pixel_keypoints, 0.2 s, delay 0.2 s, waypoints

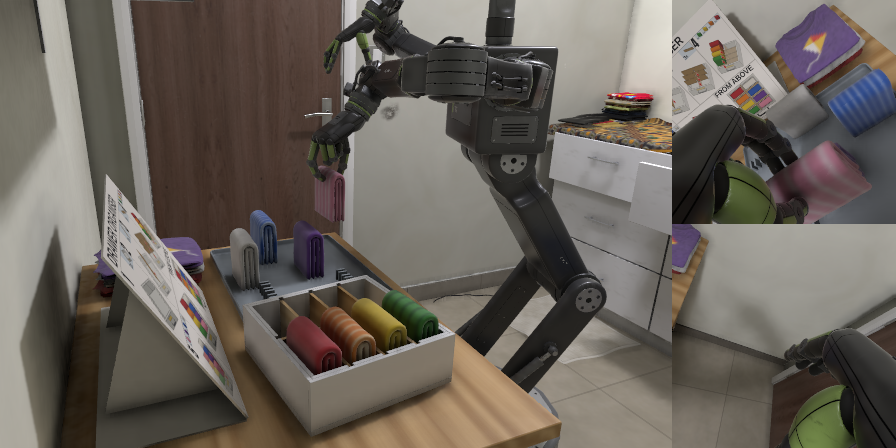R 39 -426 1445, 0 95 32, -100 2 -7, 96, tips 15 -12 123, 21 106 124, 4 106 125, -13 107 122, -28 104 102. L -14 -109 1145, 0 95 33, 91 -13 38, 27, tips 15 -25 124, 24 -67 125, 6 -67 125, -10 -42 56, -22 -42 51. Base. Camera 488, 0 -95 -32

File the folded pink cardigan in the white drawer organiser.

R513198499534268500492268500 L503350420510438420495440425t501489498i500504499m500504499r500500500l501501501 B500500500
